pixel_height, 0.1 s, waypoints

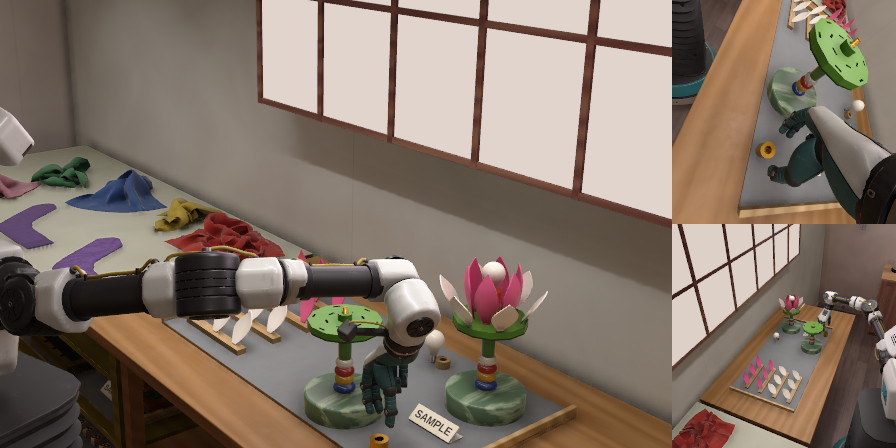R 85 822 1405, 4 98 -19, -31 19 93, 54, tips 15 12 124, 24 81 125, 6 82 125, -10 40 66, -22 39 59. Base. Camera 915, 0 33 94, 100 -1 0

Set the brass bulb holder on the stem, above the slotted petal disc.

R380417085502490499501t500500500i500501500m500501500r500500500l501500499 B499500500
